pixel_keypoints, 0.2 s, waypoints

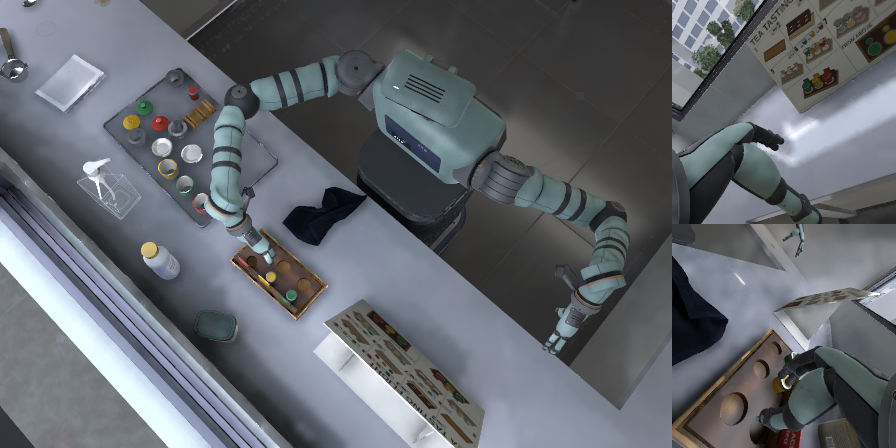R -195 73 1459, -3 39 92, 72 65 -25, 43, tips 13 12 105, 18 67 105, 3 68 105. L 524 254 1337, -2 33 94, 40 -86 32, 81, tips 13 10 103, 18 -89 104, 3 -89 105. Base. Camera 1479, 2 -34 -94

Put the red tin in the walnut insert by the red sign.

R413487512413501511424525511t500500500i500499500m500499500 L736643500 B500500500
